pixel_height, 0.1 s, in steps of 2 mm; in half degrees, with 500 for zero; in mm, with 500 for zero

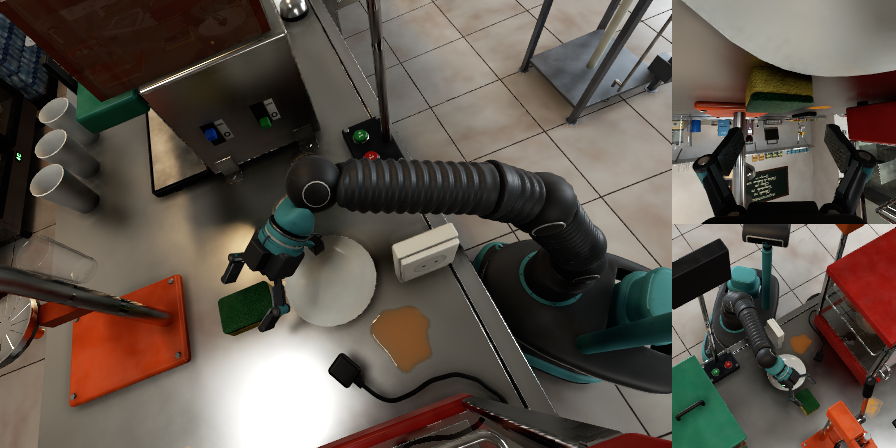R -253 507 113, -62 53 -58, 68 0 -73, 96. Camera 1521, -18 89 42, 98 20 0

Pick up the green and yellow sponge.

R245306499
